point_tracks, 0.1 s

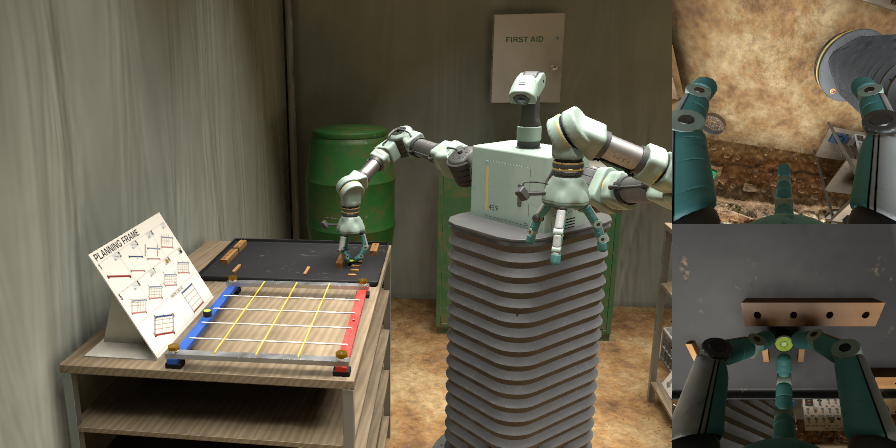R 51 115 2345, 2 97 26, 63 -21 75, 21, tips 0 -20 145, 16 9 145, -15 9 145. L 461 47 1411, 2 97 26, -55 -20 81, 142, tips 0 82 147, 71 -41 147, -71 -41 147. Base. Camera 743, -2 -97 -26
0: (349.7, 222.7, 2.314)
1: (346.5, 258.5, 2.330)
2: (353.9, 255.4, 2.361)
3: (0.000, -0.020, 0.145)
4: (0.016, 0.009, 0.145)
5: (-0.015, 0.009, 0.145)
10: (565.4, 188.6, 1.380)
11: (530.5, 237.5, 1.476)
12: (595.7, 255.9, 1.345)
13: (0.000, 0.082, 0.147)
14: (0.071, -0.041, 0.147)
15: (-0.071, -0.041, 0.147)
base: (0.000, 0.000, 0.000)

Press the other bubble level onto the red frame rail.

0: (349.7, 224.8, 2.316)
1: (345.5, 260.9, 2.328)
2: (354.6, 257.1, 2.367)
3: (0.000, -0.023, 0.147)
4: (0.020, 0.012, 0.147)
5: (-0.020, 0.012, 0.147)
10: (565.4, 188.6, 1.380)
11: (530.6, 237.6, 1.476)
12: (595.7, 255.9, 1.345)
